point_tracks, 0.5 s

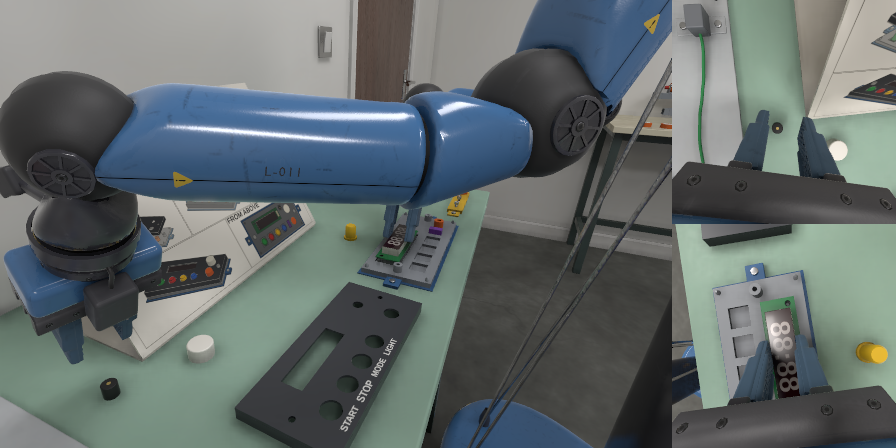R 109 16 675, -20 98 1, -91 -19 37, 27. L -230 105 375, -34 70 63, 65 -31 70, 34. Base. Camera 328, 2 -91 -41
0: (411.7, 163.9, 0.674)
1: (411.2, 234.7, 0.666)
2: (384.9, 229.4, 0.683)
10: (88.4, 249.9, 0.300)
11: (124.2, 318.6, 0.394)
12: (64.0, 346.9, 0.357)
base: (0.000, 0.000, 0.000)

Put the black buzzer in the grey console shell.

0: (411.8, 163.8, 0.674)
1: (409.7, 234.2, 0.667)
2: (386.7, 229.6, 0.682)
10: (90.9, 278.7, 0.308)
11: (123.4, 339.9, 0.402)
12: (64.5, 369.8, 0.364)
